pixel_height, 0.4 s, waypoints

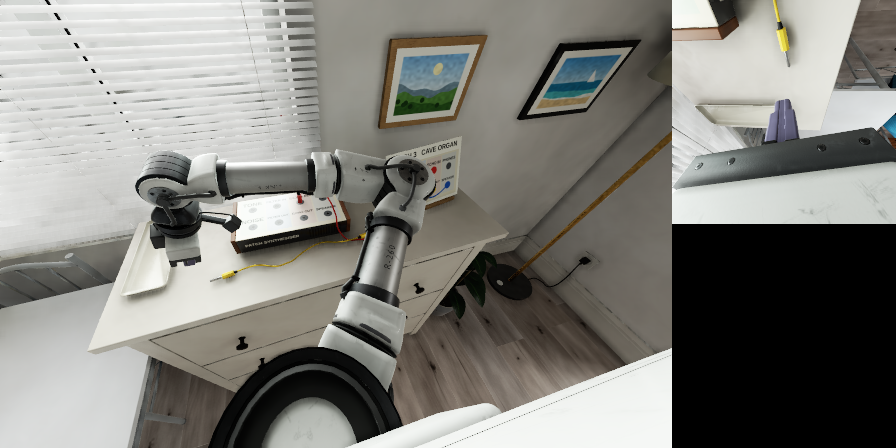R -316 402 275, -34 94 3, 41 18 -90, 0. Base. Head -15 47. Camera 506, 0 73 69, 100 0 0

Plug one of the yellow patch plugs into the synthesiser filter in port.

R204260085487504514540 B500500500 E500500
